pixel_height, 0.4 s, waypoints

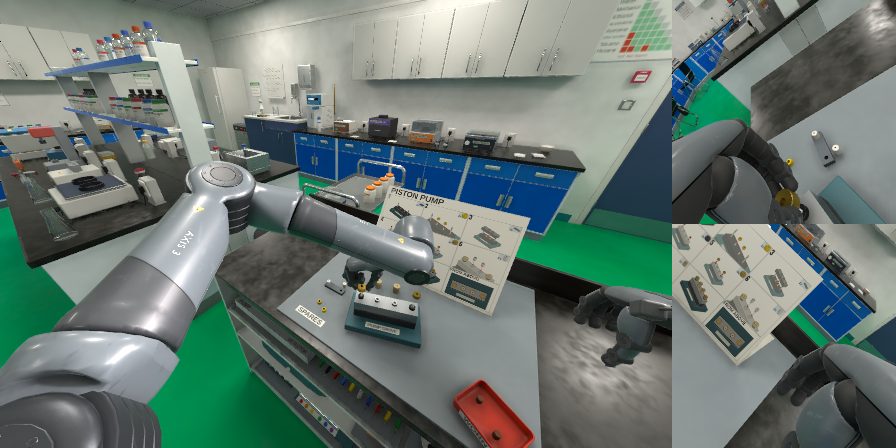R 444 359 223, 0 100 0, 40 0 92, 57, tips 17 10 124, 27 83 125, 6 84 125, -16 84 121. L 71 452 432, 1 100 1, 90 -1 -43, 14, tips 16 -30 123, 24 -58 124, 6 -62 125, -14 -43 57. Base. Camera 584, 0 52 85, 100 0 0

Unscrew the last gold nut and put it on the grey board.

R598336225t500500500i500500500m500500500r500500500 L363266127500579500486t502487496i500506498m500507496r500500500 B500500500
